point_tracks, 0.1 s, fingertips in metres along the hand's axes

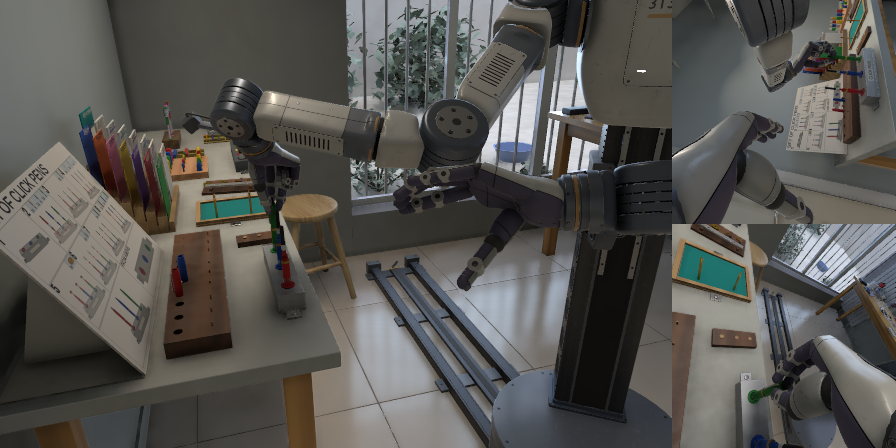R -120 -35 923, 4 92 39, 33 -38 86, 4, tips 16 38 124, 24 57 125, 6 57 125, -10 43 56, -22 42 51. L 114 19 572, -81 58 4, 49 72 -49, 96, tips 15 12 123, 21 -106 124, 4 -106 125, -13 -107 122, -28 -104 102. Base. Camera 453, -4 -92 -39
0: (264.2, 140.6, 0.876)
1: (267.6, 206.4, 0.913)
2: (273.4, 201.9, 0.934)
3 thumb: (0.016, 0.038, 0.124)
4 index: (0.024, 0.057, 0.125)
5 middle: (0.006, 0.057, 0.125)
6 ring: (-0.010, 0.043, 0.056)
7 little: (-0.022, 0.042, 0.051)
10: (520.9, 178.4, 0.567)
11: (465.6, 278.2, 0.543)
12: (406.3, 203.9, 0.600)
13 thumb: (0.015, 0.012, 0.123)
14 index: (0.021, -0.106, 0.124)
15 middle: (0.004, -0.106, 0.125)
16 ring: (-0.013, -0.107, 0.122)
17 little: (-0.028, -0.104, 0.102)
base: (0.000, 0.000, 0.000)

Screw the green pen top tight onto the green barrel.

0: (264.0, 140.7, 0.877)
1: (267.9, 206.1, 0.915)
2: (272.7, 202.4, 0.932)
3 thumb: (0.015, 0.042, 0.123)
4 index: (0.023, 0.055, 0.124)
5 middle: (0.006, 0.054, 0.124)
7 little: (-0.021, 0.041, 0.051)
10: (520.7, 178.4, 0.567)
11: (465.4, 278.2, 0.543)
12: (406.1, 203.9, 0.600)
